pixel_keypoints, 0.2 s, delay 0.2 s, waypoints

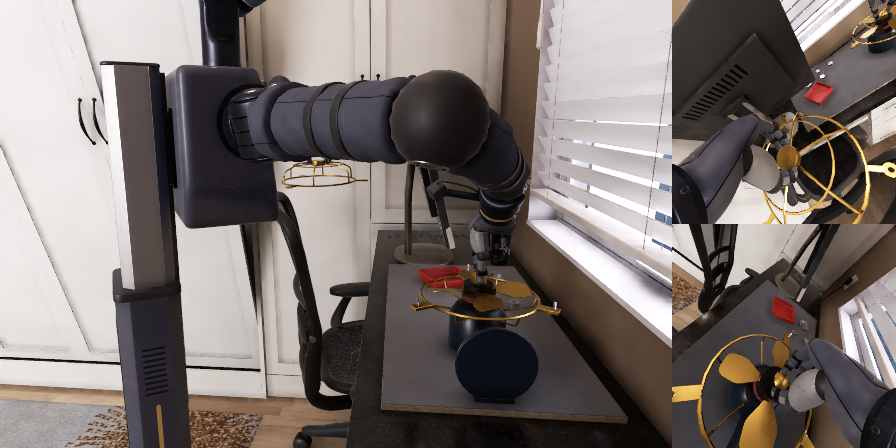R 264 93 872, 2 97 23, 16 -23 96, 10, tips 16 30 124, 15 66 125, 7 45 63, -10 43 56, -22 42 51. L -52 -185 1351, 2 97 23, -100 0 8, 33, tips 15 -24 124, 23 -71 126, 7 -72 125, -10 -43 56, -22 -42 51. Base. Camera 454, -2 -97 -23

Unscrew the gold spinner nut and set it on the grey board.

R645478500646576508638572494t500512497i502487496m500500501r500500500l501499501 L480338500475402499487402500t502481495i501509498m499509497r500500500l500500500 B500500500
